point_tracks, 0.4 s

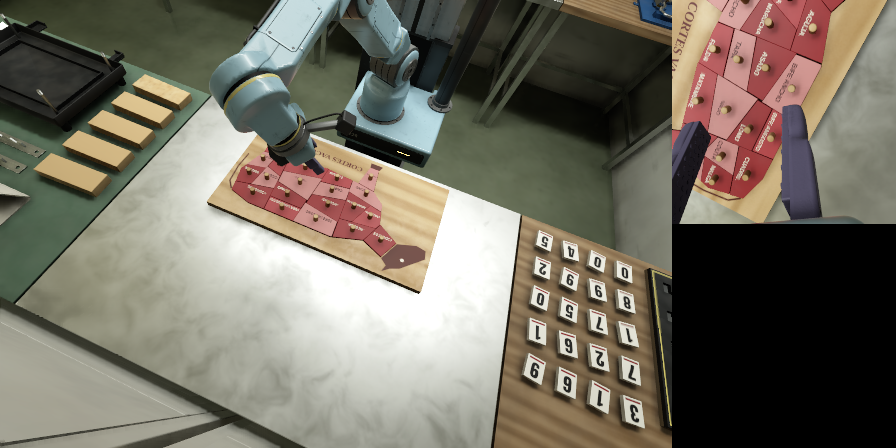R -35 -106 579, 39 33 86, 26 86 -45, 50. Base. Camera 697, 10 -48 -87
0: (280.3, 126.1, 0.476)
1: (311.7, 150.6, 0.594)
2: (320.5, 180.4, 0.563)
base: (0.000, 0.000, 0.000)

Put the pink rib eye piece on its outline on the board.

done
